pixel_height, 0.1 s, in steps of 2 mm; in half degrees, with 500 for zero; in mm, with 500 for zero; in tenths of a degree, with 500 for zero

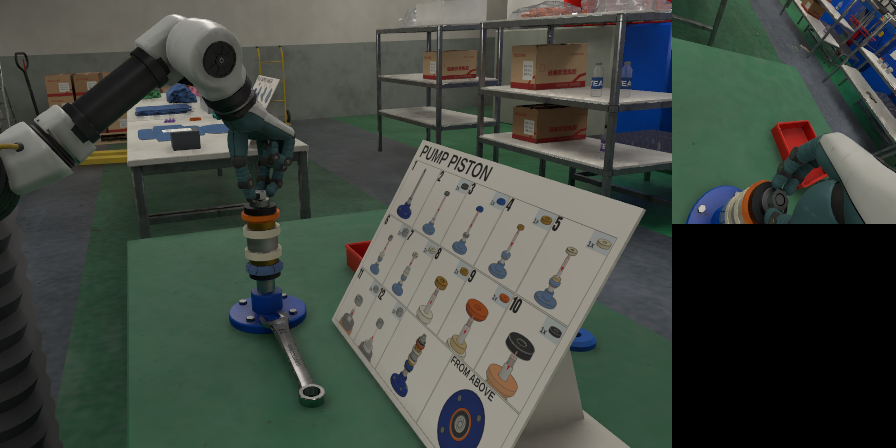R -121 206 879, -1 100 -1, 51 1 86, 19, tips 16 30 124, 23 63 124, 6 65 125, -10 43 56, -22 42 51. Base. Camera 1209, -1 29 96, 100 4 0

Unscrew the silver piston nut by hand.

R257188502501557499500t500501500i500500500m500500500r500500500l501500500 B500500500
